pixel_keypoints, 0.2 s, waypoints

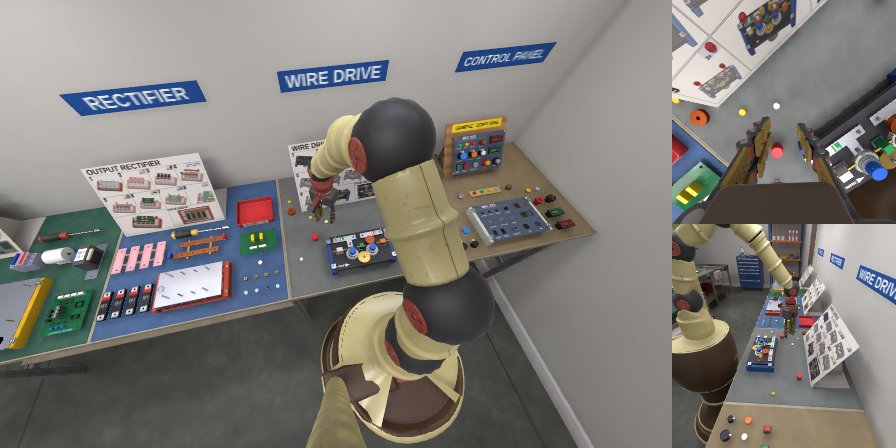R -43 -28 929, 1 51 86, 90 36 -23, 42. Base. Camera 1730, 0 -51 -86

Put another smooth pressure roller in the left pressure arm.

R475457526471478523484487524 B500500500
